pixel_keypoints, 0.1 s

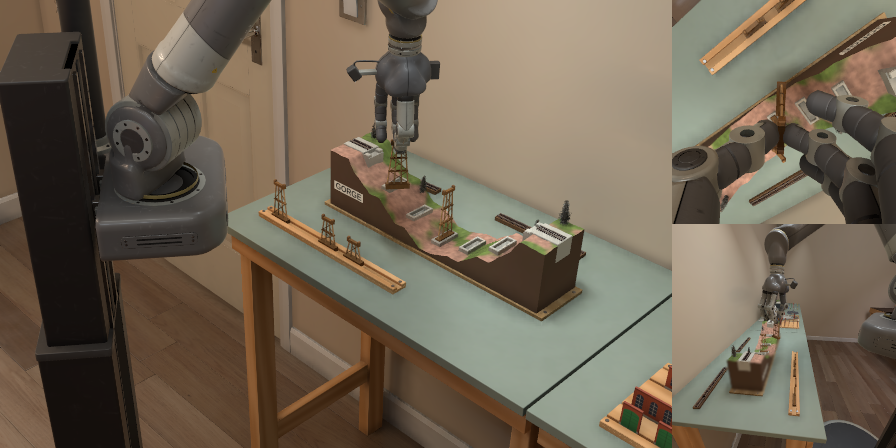R 119 -161 1793, -1 83 55, -9 -55 83, 1, tips 0 -16 176, 30 27 178, 0 9 177, -30 26 178. Base. Camera 1048, 1 -85 -52

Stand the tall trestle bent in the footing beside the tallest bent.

R590281492588372494584367491t500507497i500500500m500489495r500500500 B500500500
